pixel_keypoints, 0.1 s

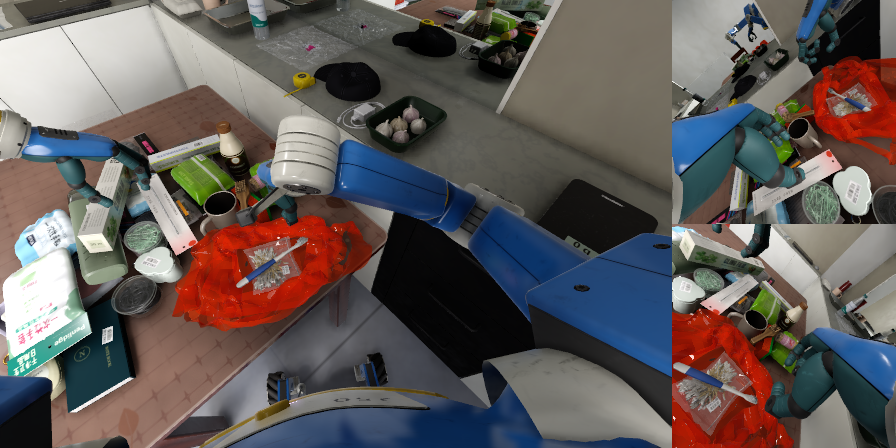R -100 -28 508, 0 57 82, -51 -71 49, 18, tips 17 24 106, 17 70 108, 6 44 75. L -380 -59 489, 6 63 78, -75 54 -38, 48, tips 15 -15 124, 21 -78 125, 4 -78 125. Base. Head -10 55. Camera 574, 0 -57 -82

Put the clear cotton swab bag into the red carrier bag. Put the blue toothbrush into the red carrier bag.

R456371509469462504459440510t500501500i500501500m500500499 L235361500267465497309435502t500501500i500500500m500500500 B500500500
